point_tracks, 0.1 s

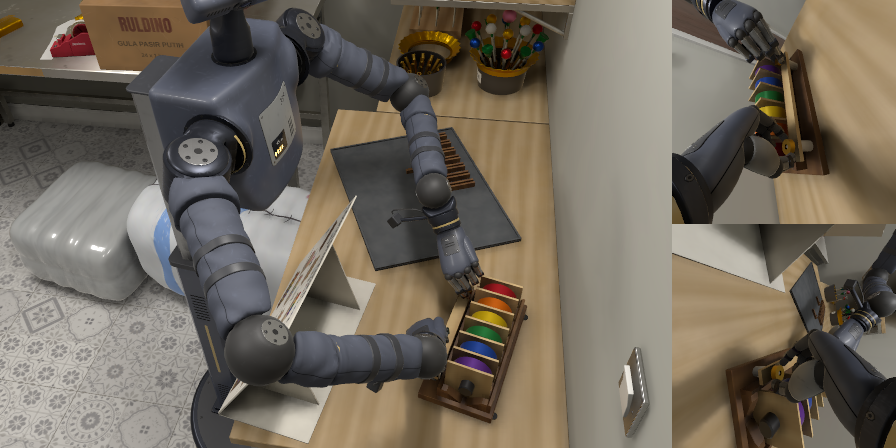R 194 262 1287, 47 55 69, -28 -65 70, 13, tips 15 26 125, 15 66 126, 6 43 72, -10 40 64, -21 39 58. L 278 134 1417, 47 65 60, 4 -69 72, 11, tips 16 -29 124, 15 -67 125, 6 -43 73, -9 -39 65, -21 -39 59. Base. Camera 1170, -4 -72 -69
0: (410.7, 330.5, 1.204)
1: (437.8, 364.2, 1.276)
2: (431.3, 350.6, 1.299)
3: (0.015, 0.026, 0.125)
4: (0.015, 0.066, 0.126)
5: (0.006, 0.043, 0.072)
6: (-0.010, 0.040, 0.064)
7: (-0.021, 0.039, 0.058)
10: (443.4, 250.7, 1.345)
11: (463.5, 280.0, 1.428)
12: (465.0, 290.9, 1.406)
13: (0.016, -0.029, 0.124)
14: (0.015, -0.067, 0.125)
15: (0.006, -0.043, 0.073)
16: (-0.009, -0.039, 0.065)
17: (-0.021, -0.039, 0.059)
base: (0.000, 0.000, 0.000)

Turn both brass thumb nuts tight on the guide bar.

0: (411.3, 331.9, 1.202)
1: (438.0, 363.3, 1.277)
2: (431.0, 351.1, 1.298)
3: (0.015, 0.027, 0.125)
4: (0.015, 0.064, 0.126)
5: (0.006, 0.044, 0.075)
6: (-0.010, 0.040, 0.066)
7: (-0.021, 0.039, 0.060)
10: (443.5, 253.5, 1.340)
11: (462.6, 280.3, 1.428)
12: (465.9, 291.1, 1.406)
13: (0.016, -0.027, 0.125)
14: (0.015, -0.066, 0.125)
15: (0.006, -0.043, 0.075)
16: (-0.010, -0.040, 0.066)
17: (-0.021, -0.039, 0.060)
